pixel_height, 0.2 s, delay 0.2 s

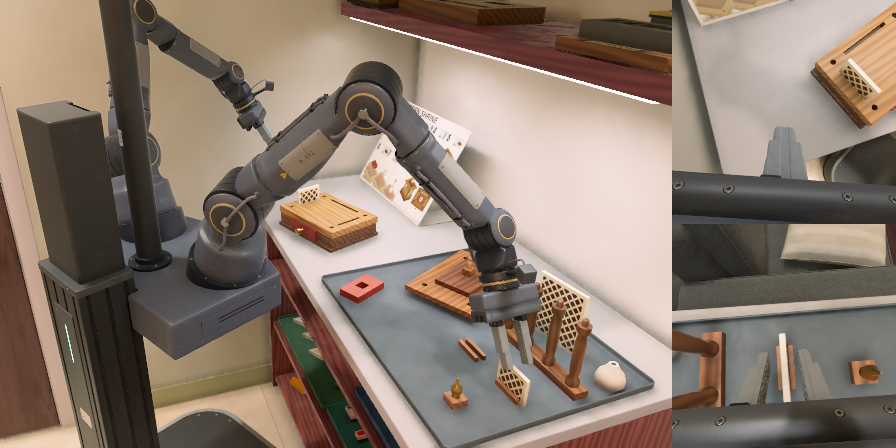R 312 629 809, 19 85 -48, -93 0 -37, 29. L -185 520 1666, 50 86 2, -4 4 -100, 0. Base. Camera 707, 0 42 91, 100 -1 0

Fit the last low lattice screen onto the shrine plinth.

R513372049500500500500
